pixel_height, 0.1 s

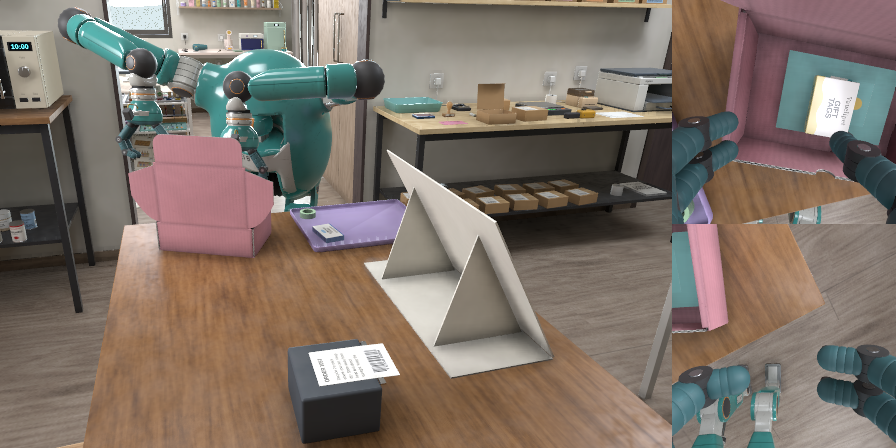R -477 371 1323, -2 99 -14, -99 0 15, 42, tips 0 -30 129, 12 29 131, -12 29 130. L -223 408 1220, -1 98 -17, -100 0 1, 65, tips 0 42 145, 12 -40 146, -12 -41 147. Base. Camera 545, 1 38 93, 100 -2 0

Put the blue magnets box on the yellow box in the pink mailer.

R146158174500500500501t500499500i500500500m500500500 L244186138500497500505t500503500i500497500m500498500 B500500500
